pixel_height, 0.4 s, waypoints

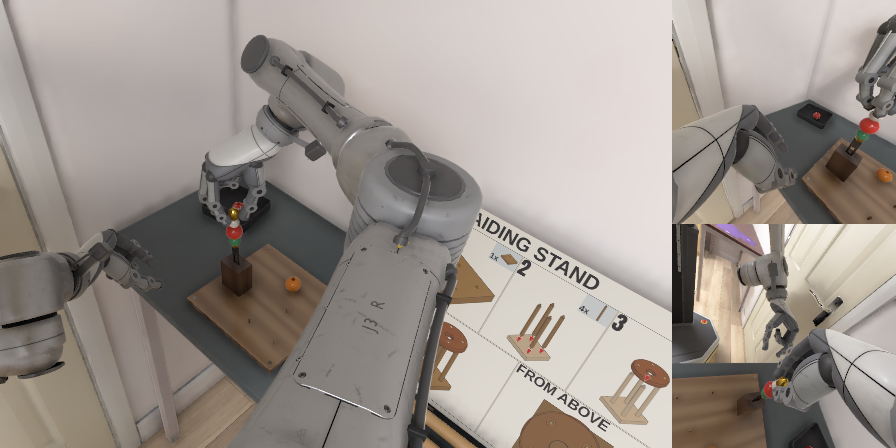R -104 555 625, -1 100 0, -98 -1 -22, 11, tips 16 37 134, 26 64 136, 6 64 136, -11 43 71. L -229 649 574, 61 74 27, 41 0 -91, 15, tips 15 -29 134, 16 -73 136, 7 -47 80, -11 -43 71. Base. Camera 737, 7 67 74, 99 -10 0

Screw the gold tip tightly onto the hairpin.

R234212183500540498489t501511496i499495498m500494497r500500496 L152272089500500500501t500500500i500500500m500500500r500500500
